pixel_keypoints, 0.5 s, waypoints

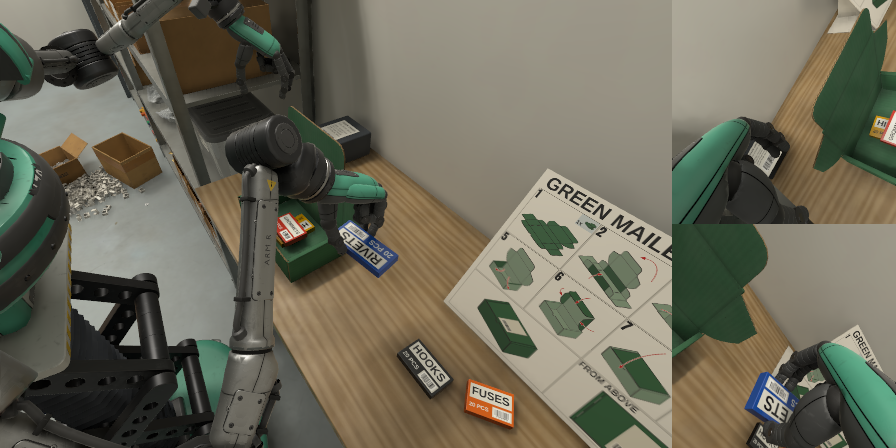R 31 17 524, 20 79 58, 74 -50 44, 40, tips 15 16 125, 24 70 126, 7 71 125, -10 43 56, -22 42 51. L -155 -289 738, -10 69 71, -99 -3 -11, 65, tips 15 -6 124, 24 -87 126, 6 -87 125, -10 -40 66, -21 -39 59. Base. Camera 1394, 1 -70 -72

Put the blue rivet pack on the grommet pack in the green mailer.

R466423687472519676492502653t502515497i499492498m500494498r500500500l501500501 L424207500405296499448300500t500501500i500500500m500500500r500500500l500500500 B500500500
